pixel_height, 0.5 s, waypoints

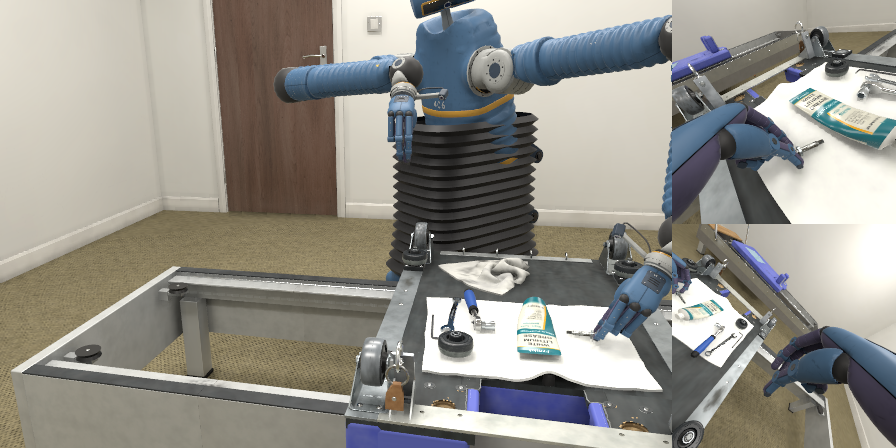R 162 207 1357, -3 98 -19, -25 -19 -95, 22, tips 15 23 144, 24 60 142, 6 61 142, -8 31 70. L 492 496 988, -41 88 25, 52 0 86, 4, tips 16 -28 144, 15 -59 142, 6 -35 74, -9 -33 64. Camera 517, -1 27 96, 100 2 0

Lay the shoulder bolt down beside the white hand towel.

R404155310500500500499t500499500i500500500r500500500 L613297082500500500506t499506500i500498500m500501507r500501506
